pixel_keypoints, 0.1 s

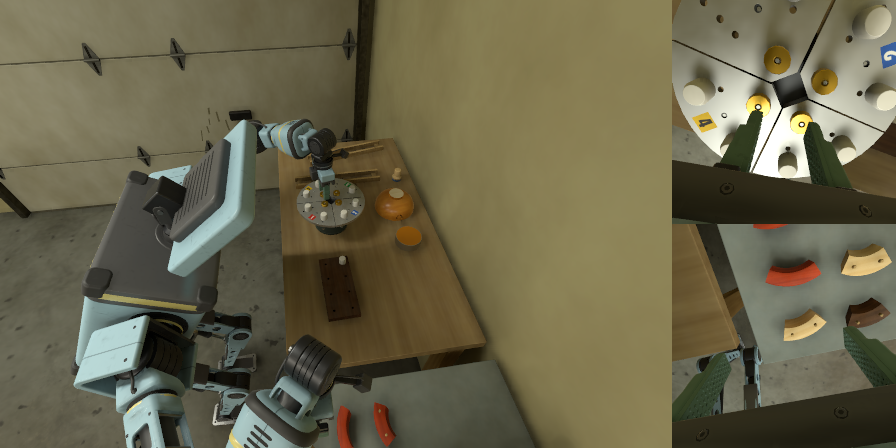R -34 362 675, 1 67 74, 15 74 -66, 110. L -42 -116 1177, 1 67 74, 33 70 -63, 41. Base. Camera 1769, 0 -67 -74

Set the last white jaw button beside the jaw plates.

R480732500 L490425470495474471489457472 B500500500
